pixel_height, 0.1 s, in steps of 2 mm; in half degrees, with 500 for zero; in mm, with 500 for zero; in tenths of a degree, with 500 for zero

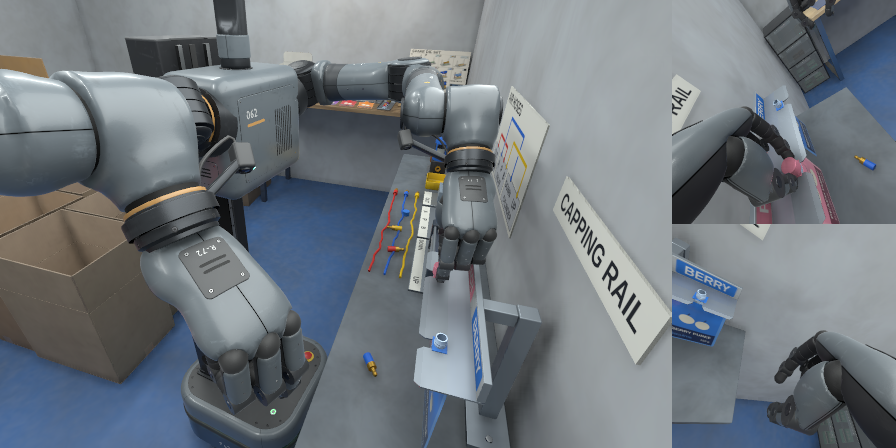R -59 267 189, -1 100 0, 74 1 -67, 13, tips 17 26 123, 25 67 125, 6 44 75, -13 40 67. L 168 302 394, 1 100 1, 10 -1 100, 4, tips 16 -32 123, 25 -62 124, 6 -44 66, -13 -41 58. Base. Camera 1358, 2 51 86, 100 -3 0

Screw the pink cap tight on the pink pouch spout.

R258374546500500500501t500500500i500501500m500500500r500500500 L445268527500530501496t503485495i499513496m500500499r500499499 B500500500
